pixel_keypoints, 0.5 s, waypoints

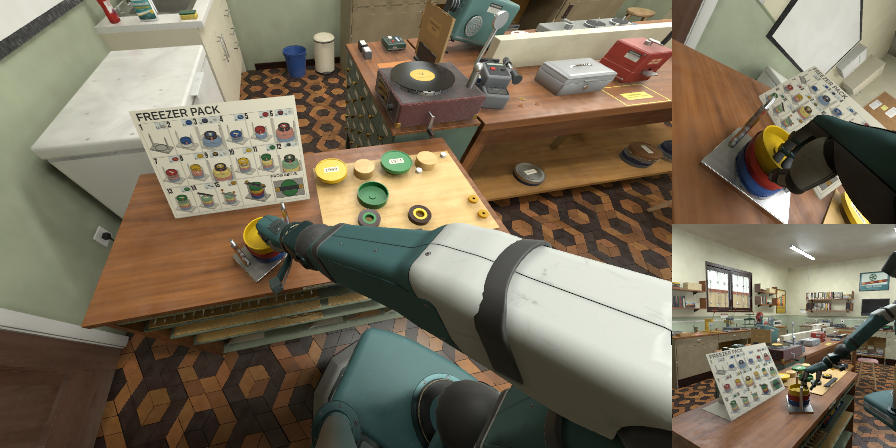R -152 49 582, -17 40 90, -69 -70 18, 9, tips 15 35 124, 22 58 125, 4 59 125. Base. Head 30 56. Camera 1421, 0 -56 -83

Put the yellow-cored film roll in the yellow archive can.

R432491467444536468428509479t500479500i499521500m500520500 B500500500
